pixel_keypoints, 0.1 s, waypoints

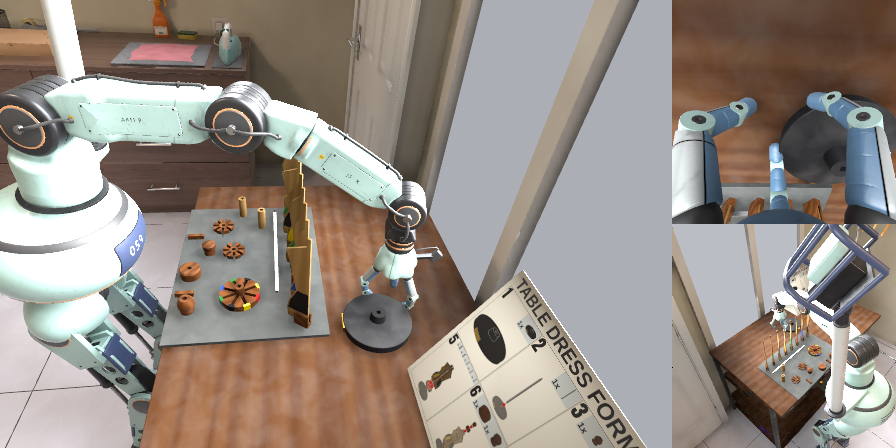R 122 163 954, -6 79 61, -37 55 -75, 70, tips 0 -43 146, 39 14 146, -43 12 146. Base. Camera 717, 7 -79 -61

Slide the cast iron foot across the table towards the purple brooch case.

R560559475558597479545640473t500501499i497516501m512522499 B500500500
